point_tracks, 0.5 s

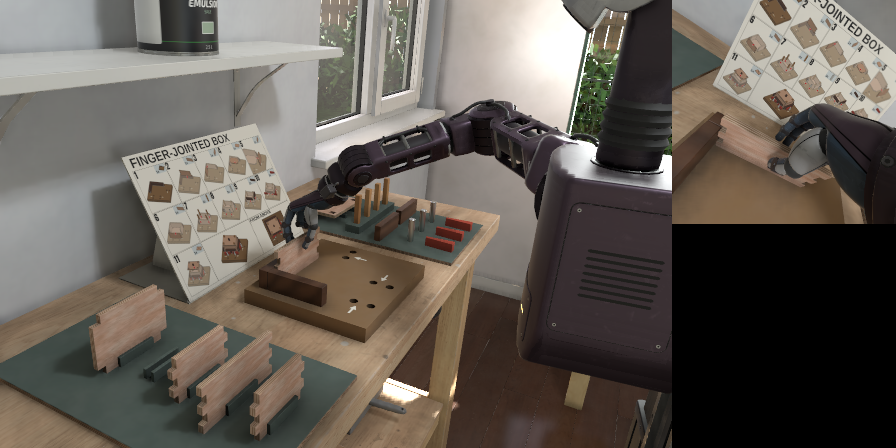R -77 34 1125, -17 96 24, -83 -27 48, 23, tips 13 21 105, 20 57 105, 5 57 106, -9 34 55, -18 33 47. Base. Camera 549, 5 -93 -37
0: (306.6, 182.2, 1.097)
1: (305.8, 242.9, 1.115)
2: (288.8, 236.9, 1.136)
3: (0.013, 0.021, 0.105)
4: (0.020, 0.057, 0.105)
5: (0.005, 0.057, 0.106)
6: (-0.009, 0.034, 0.055)
7: (-0.018, 0.033, 0.047)
base: (0.000, 0.000, 0.000)

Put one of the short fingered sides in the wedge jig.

0: (305.4, 164.7, 1.028)
1: (305.3, 229.6, 1.047)
2: (287.1, 223.5, 1.068)
7: (-0.018, 0.033, 0.049)
